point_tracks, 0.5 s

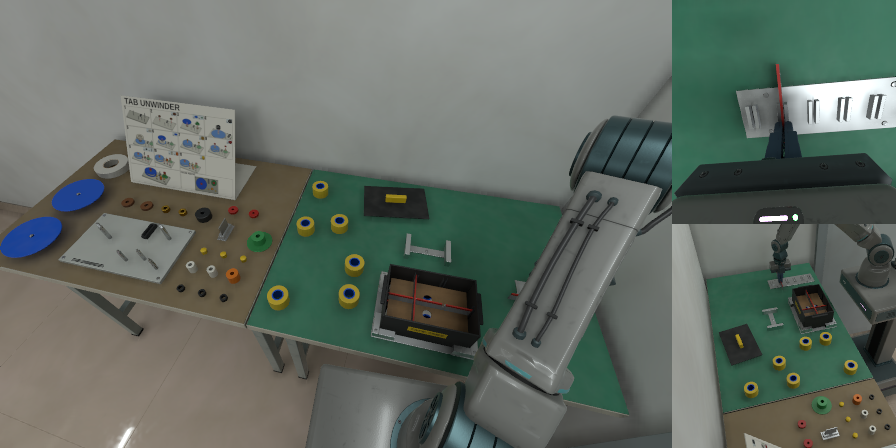R 521 194 803, 0 64 77, -23 75 -63, 2. Base. Camera 1570, 0 -65 -76
0: (557.7, 273.0, 0.711)
1: (531.5, 292.8, 0.810)
2: (533.0, 300.2, 0.797)
base: (0.000, 0.000, 0.000)

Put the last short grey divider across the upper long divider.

0: (565.3, 264.7, 0.683)
1: (536.9, 286.6, 0.781)
2: (539.0, 293.6, 0.769)
